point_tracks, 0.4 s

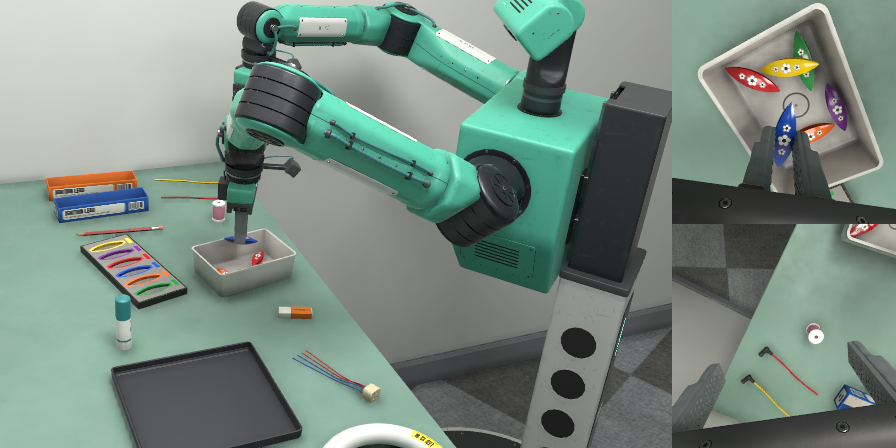R -166 -211 1806, -8 88 46, -46 38 -80, 110. L -182 20 1671, -9 88 47, -1 47 -88, 17. Camera 892, 8 -88 -46
0: (257.1, 65.1, 1.750)
1: (271.1, 112.4, 1.858)
2: (237.5, 130.4, 1.753)
10: (242.4, 176.9, 1.614)
11: (238.7, 238.0, 1.655)
12: (240.8, 228.8, 1.687)

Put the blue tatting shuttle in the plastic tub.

0: (257.0, 65.2, 1.750)
1: (271.0, 112.5, 1.857)
2: (237.3, 130.5, 1.753)
10: (241.8, 197.3, 1.631)
11: (238.6, 255.1, 1.679)
12: (239.9, 249.9, 1.697)
